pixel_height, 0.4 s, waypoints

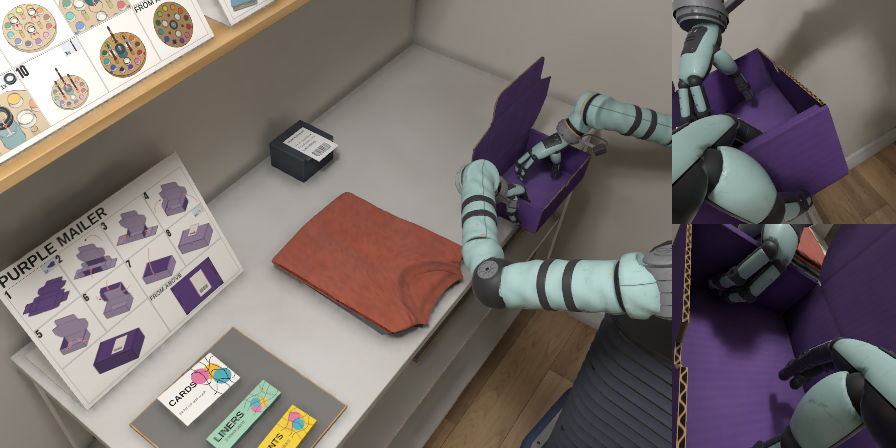R 486 1105 1221, 0 100 0, -100 0 -9, 66, tips 12 1 105, 18 78 106, 3 80 105. L 420 1119 1089, 33 93 -18, -61 6 -79, 13, tips 15 -26 103, 18 -50 104, 4 -52 104. Base. Camera 1140, 0 72 69, 100 0 0

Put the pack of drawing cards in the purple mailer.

R543158085500499499489t500505500i500496499m500495500 L519209043513501522509t499504501i500494501m500496501 B500500500
